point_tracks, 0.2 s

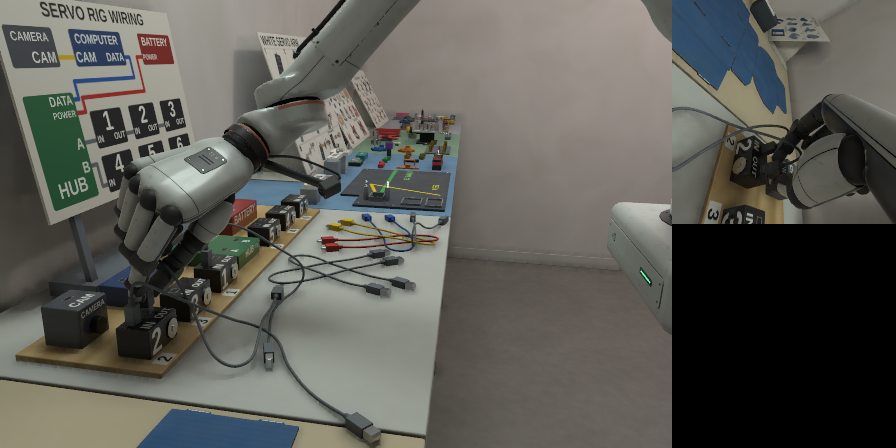R -228 72 705, -50 83 24, -42 0 -91, 0, tips 23 55 176, 30 85 178, 8 53 98, -14 52 85, -30 52 80. Base. Camera 344, 1 -96 -28
0: (190.3, 199.2, 0.677)
1: (151.6, 282.2, 0.714)
2: (139.7, 283.8, 0.696)
3: (0.023, 0.055, 0.176)
4: (0.030, 0.085, 0.178)
5: (0.008, 0.053, 0.098)
6: (-0.014, 0.052, 0.085)
7: (-0.030, 0.052, 0.080)
base: (0.000, 0.000, 0.000)

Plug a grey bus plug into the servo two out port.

0: (190.8, 199.6, 0.677)
1: (152.6, 282.5, 0.715)
2: (140.6, 284.2, 0.697)
3: (0.026, 0.067, 0.172)
4: (0.030, 0.073, 0.174)
6: (-0.014, 0.051, 0.086)
7: (-0.029, 0.052, 0.079)
